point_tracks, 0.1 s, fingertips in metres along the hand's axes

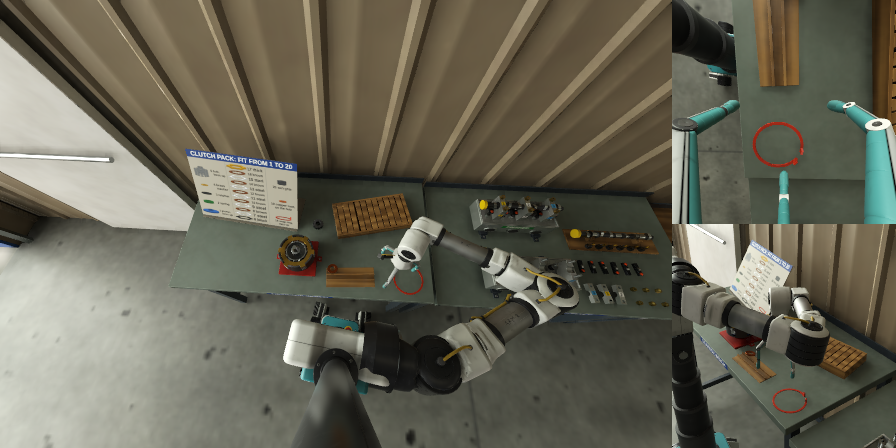R 241 190 1016, 1 42 91, 53 -77 36, 149, tips 0 -82 199, 70 40 200, -70 41 200. Base. Camera 1115, 0 -42 -91
0: (399.4, 260.2, 0.907)
1: (383.4, 285.8, 0.986)
2: (401.4, 251.9, 1.046)
3 thumb: (0.000, -0.082, 0.199)
4 index: (0.070, 0.040, 0.200)
5 middle: (-0.070, 0.041, 0.200)
base: (0.000, 0.000, 0.000)

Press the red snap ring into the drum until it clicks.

0: (415.4, 266.0, 0.930)
1: (398.6, 290.6, 1.009)
2: (415.4, 257.1, 1.069)
5 middle: (-0.071, 0.041, 0.200)
